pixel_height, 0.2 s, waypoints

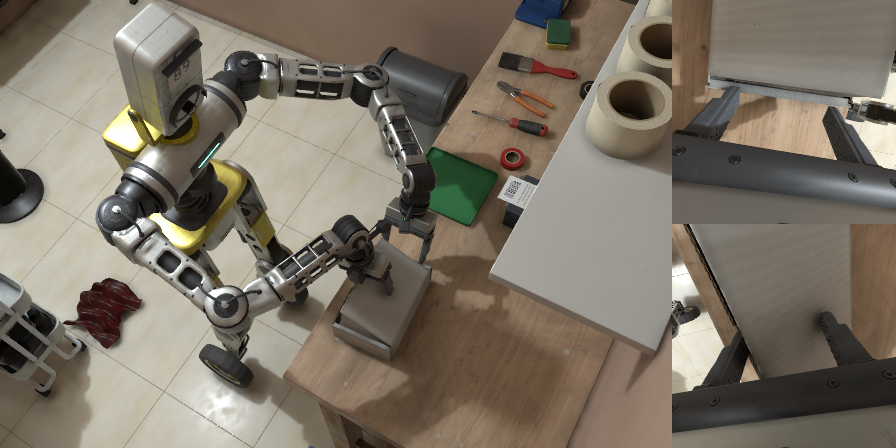R -41 1449 687, 18 98 -10, 86 -21 -47, 75. L 34 1479 789, -18 92 -34, -85 2 52, 90. Base. Camera 1560, -7 86 50, 100 9 0

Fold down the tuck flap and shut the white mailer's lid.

R372285100499500499499 L403249074503500502501 B500500500
